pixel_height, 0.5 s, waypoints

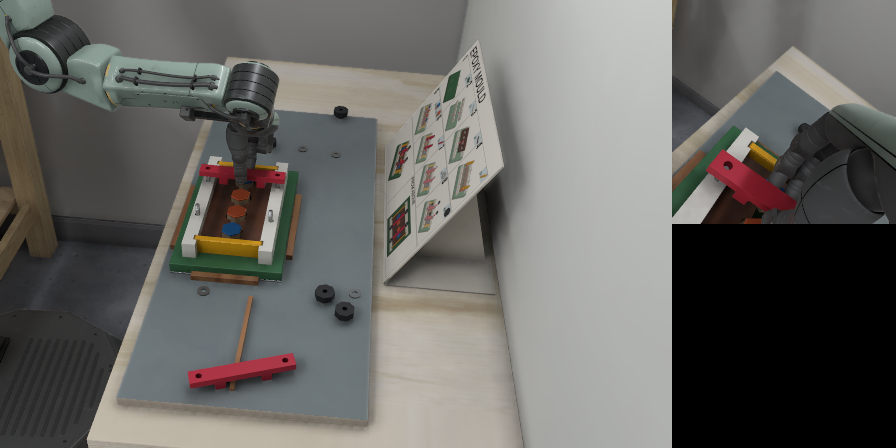R -115 791 1099, -5 100 -1, 3 1 100, 18, tips 20 38 149, 30 75 150, 8 75 149, -13 52 67. Base. Camera 892, 4 64 77, 100 -7 0

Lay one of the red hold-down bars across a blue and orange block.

R242170098505500498485t499509497i499495499m499496499r500500500 B500500500
